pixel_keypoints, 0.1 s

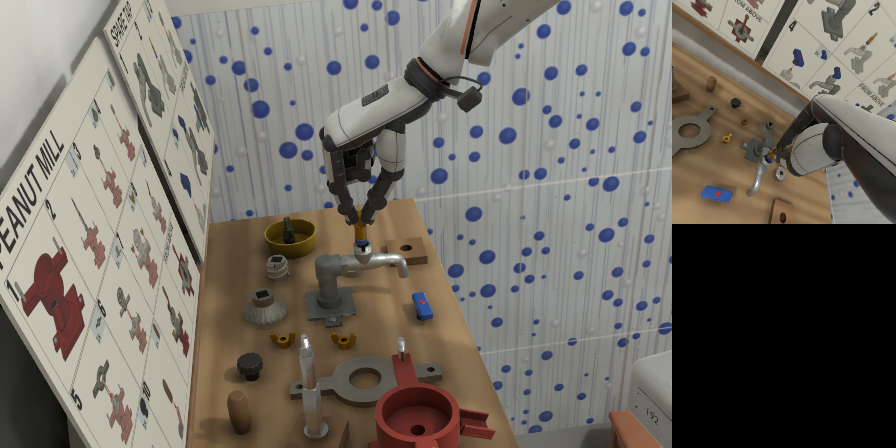R 32 -17 1085, -3 87 49, -100 -3 -1, 0, tips 21 55 176, 24 75 178, 9 63 89, -14 60 80, -31 59 73. Base. Camera 668, -9 -87 -49

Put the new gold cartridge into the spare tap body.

R526368503529486503514486503t506536484i507465482m500500500r500500500l501500500 B500500500
